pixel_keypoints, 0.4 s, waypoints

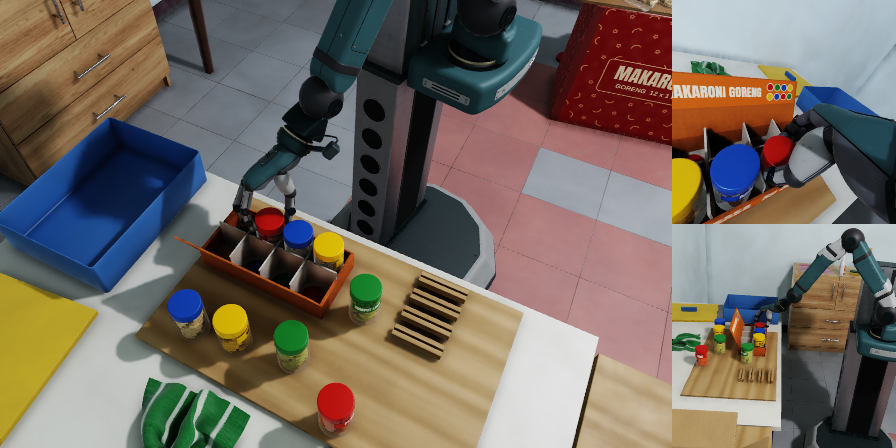R -119 -6 964, 5 87 49, -97 17 -20, 47, tips 15 16 124, 21 78 125, 3 79 125. Base. Camera 1632, 0 -61 -79

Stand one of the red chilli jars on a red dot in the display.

R425401501454489501414499500t500496500i500503500m500503500
